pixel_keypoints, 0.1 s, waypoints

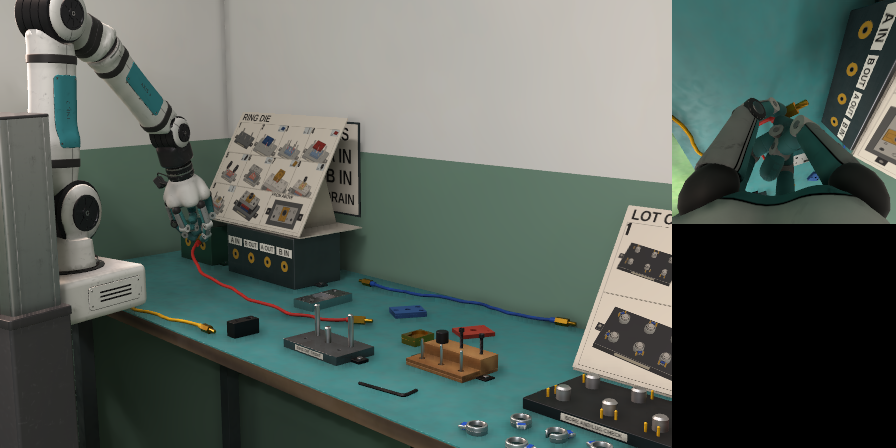R -311 28 2116, 18 88 43, 97 -9 -21, 2, tips 0 -9 144, -22 7 86, -3 -4 129, -4 13 145, 14 6 110. Base. Camera 531, -1 -98 -18

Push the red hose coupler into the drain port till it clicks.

R341448521350519521356518522t500509494i502500508m494491488r503488493l506502487 B500500500
